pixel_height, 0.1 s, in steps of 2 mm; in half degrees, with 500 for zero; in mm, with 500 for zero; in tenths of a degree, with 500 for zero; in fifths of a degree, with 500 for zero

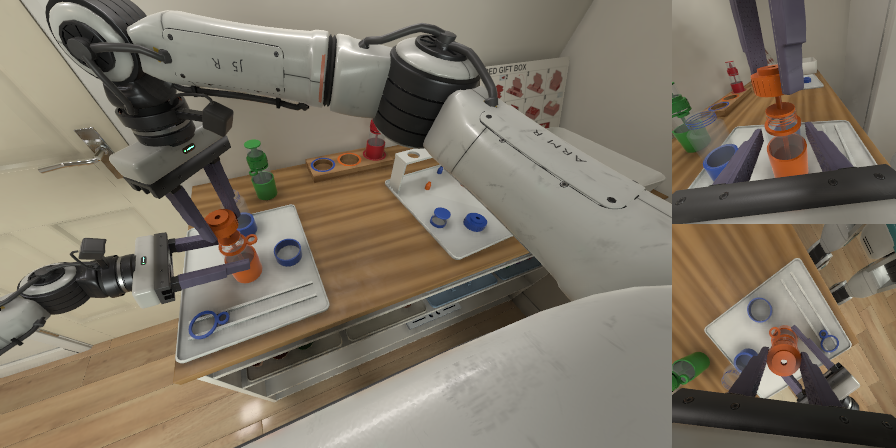R -208 301 269, 0 100 0, -39 0 -92, 52. L -205 392 272, 85 27 46, 48 0 -88, 72. Base. Head -20 49. Camera 1342, 0 75 66, 100 0 0

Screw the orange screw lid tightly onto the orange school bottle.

R220222519500500500494 L238249475500500500491 B500500500
